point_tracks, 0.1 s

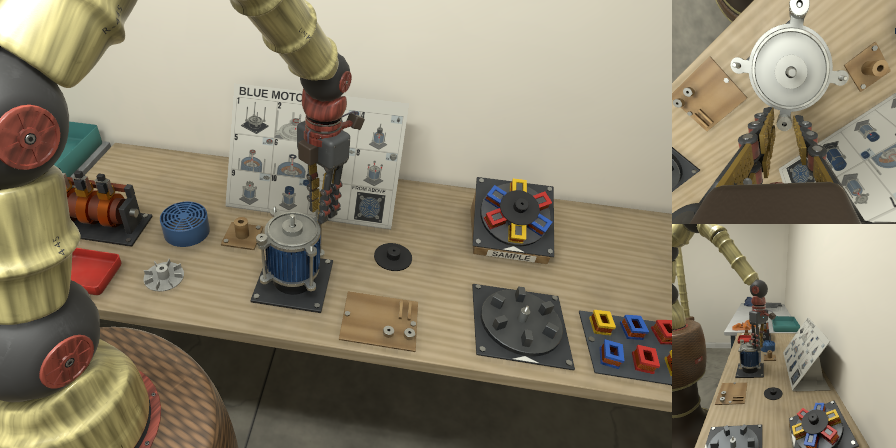R -30 -35 993, -4 75 67, -70 -50 51, 26. Base. Camera 1614, 4 -75 -66
0: (321.7, 155.3, 0.913)
1: (328.0, 211.1, 0.982)
2: (312.3, 200.2, 1.005)
base: (0.000, 0.000, 0.000)

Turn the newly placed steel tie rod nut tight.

0: (321.3, 155.1, 0.913)
1: (325.8, 209.6, 0.984)
2: (313.9, 201.3, 1.002)
